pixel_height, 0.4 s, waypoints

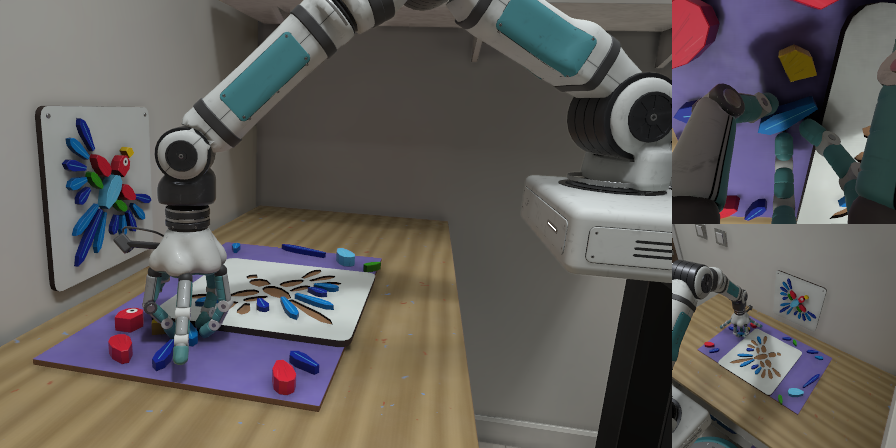R -198 322 681, 0 100 0, 88 0 47, 29, tips 0 -22 147, 112 -37 129, 13 18 146, -13 18 146, -112 -37 129. Base. Camera 350, 1 23 97, 100 -5 0

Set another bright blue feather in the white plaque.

R190327026500500500496t500504500i500500500m498497500r502497500l499500500 B500500500
